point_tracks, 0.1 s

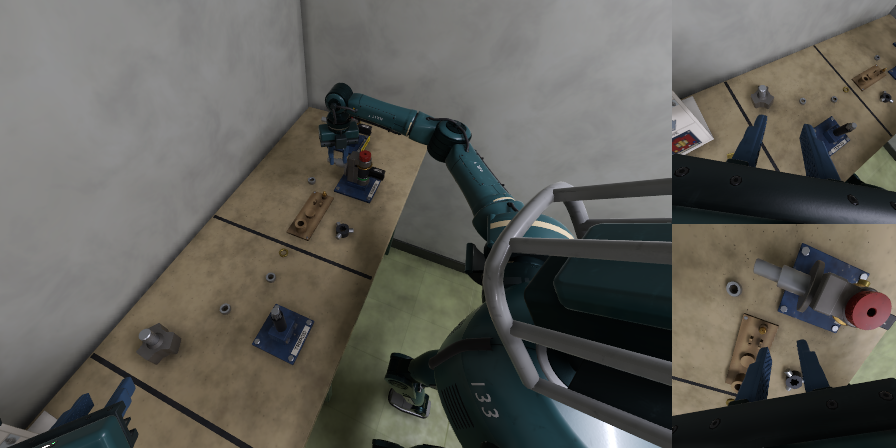R 7 -205 971, -1 60 80, 99 -13 11, 31. L -299 224 396, -28 -9 95, 92 -31 24, 40. Base. Camera 819, 0 -60 -80
0: (337.7, 126.2, 0.875)
1: (329.2, 159.3, 0.968)
2: (344.9, 157.6, 0.973)
10: (47.0, 479.4, 0.282)
11: (129.0, 386.5, 0.403)
12: (77.9, 407.1, 0.389)
base: (0.000, 0.000, 0.000)

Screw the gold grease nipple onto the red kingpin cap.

0: (331.4, 132.9, 0.883)
1: (324.6, 167.2, 0.971)
2: (338.0, 161.4, 0.988)
10: (46.7, 479.5, 0.281)
11: (128.9, 386.6, 0.403)
12: (77.8, 407.1, 0.389)
